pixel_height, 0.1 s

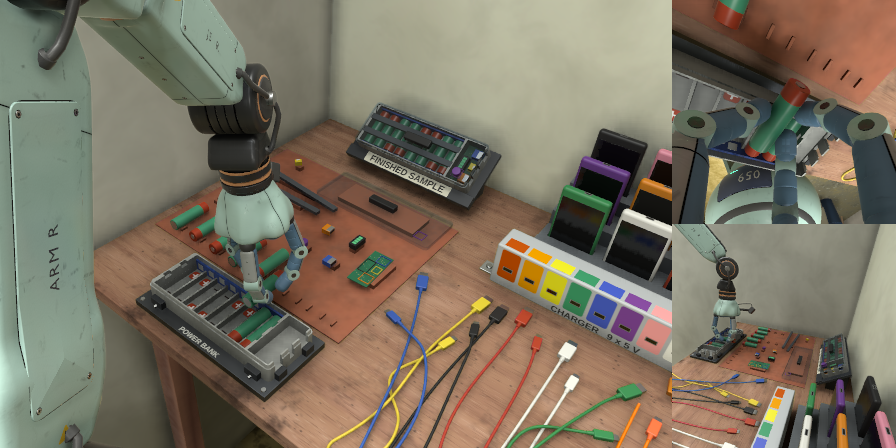R -68 551 568, 13 99 -9, 77 -16 -62, 19, tips 0 -19 147, 14 10 146, -13 10 146. Camera 608, 2 62 78, 100 -4 0

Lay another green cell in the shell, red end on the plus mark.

R243292057495501495485t500509496i492493495m508493496
